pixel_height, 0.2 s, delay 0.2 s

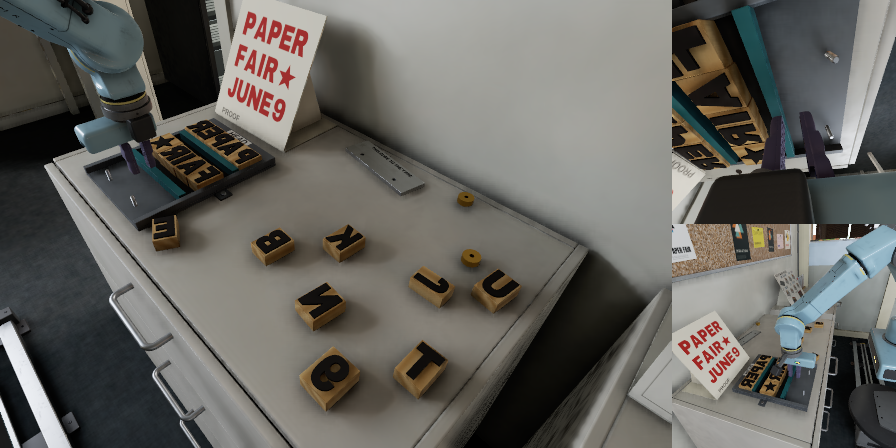R -310 388 579, 0 100 1, -71 0 -70, 17. Base. Camera 434, 2 67 74, 100 -2 0

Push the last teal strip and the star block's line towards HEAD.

R141172027500500500500 B500500500
